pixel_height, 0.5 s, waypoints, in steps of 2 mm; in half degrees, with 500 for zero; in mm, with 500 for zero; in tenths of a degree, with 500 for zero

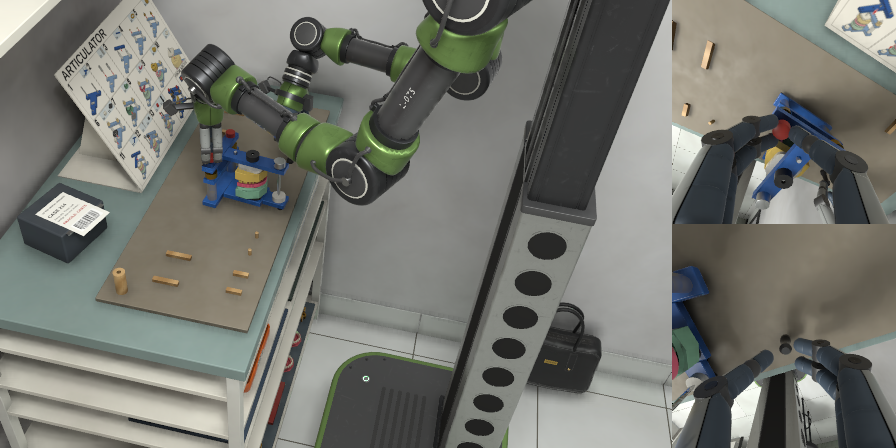R -23 1019 1351, 0 100 -1, 45 1 89, 22, tips 0 -20 145, 12 19 146, -12 19 147. L -178 943 1200, 0 100 -2, -19 2 98, 10, tips 0 14 144, 12 -15 146, -12 -13 146. Base. Camera 1947, 5 68 73, 100 -8 0

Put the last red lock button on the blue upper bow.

R289141463500501500500t500500500i500500500m500500500 L210155498500500500490t500494497i500507498m500505498 B500500500
